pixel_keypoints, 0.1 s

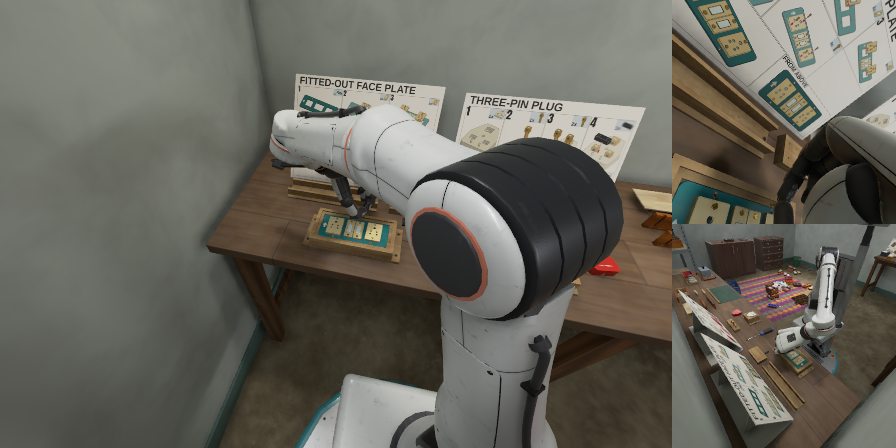R 79 -28 737, 35 82 46, 59 -57 56, 0, tips 24 55 155, 26 74 157, 9 62 100, -14 58 89, -31 56 80. Base. Camera 605, 0 -66 -75

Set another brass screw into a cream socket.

R499428478513495480517488480t500502499i500499499m500500500r500500500l501500501 B500500500
